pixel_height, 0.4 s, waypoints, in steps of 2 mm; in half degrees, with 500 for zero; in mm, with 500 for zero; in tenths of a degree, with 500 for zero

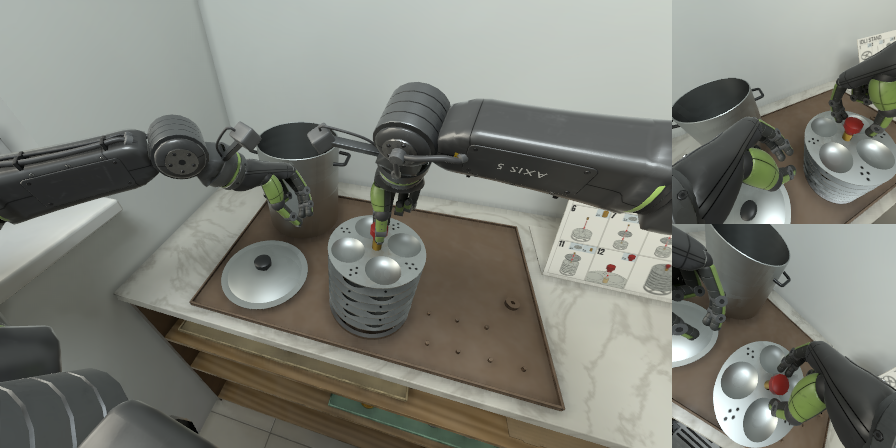R 78 336 353, -3 98 -18, 19 18 96, 40, tips 15 19 124, 24 74 125, 7 75 126, -10 40 66, -22 39 59. L -65 342 391, 45 87 -20, -40 0 -92, 12, tips 15 -33 125, 24 -60 125, 6 -60 125, -10 -40 66, -22 -39 59. Base. Camera 1440, 0 68 73, 100 0 0

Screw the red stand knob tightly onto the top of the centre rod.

R379226552499411501501t500500500i500500500m500500500r500500500l500500500 L300214549500500500501t500500500i500500500r500500499l500500500 B500500500
